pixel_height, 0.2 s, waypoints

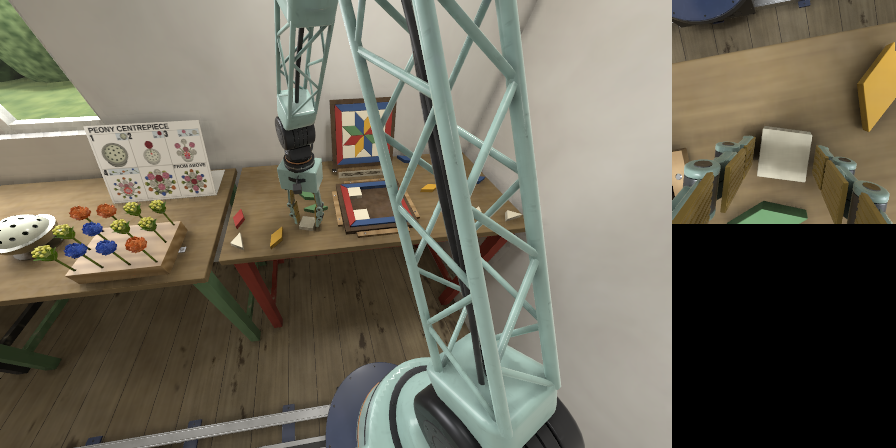R -108 615 579, 0 100 0, -98 0 19, 68. Base. Camera 652, 0 75 67, 100 0 0

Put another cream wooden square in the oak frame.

R306217037500500500460 B500500500
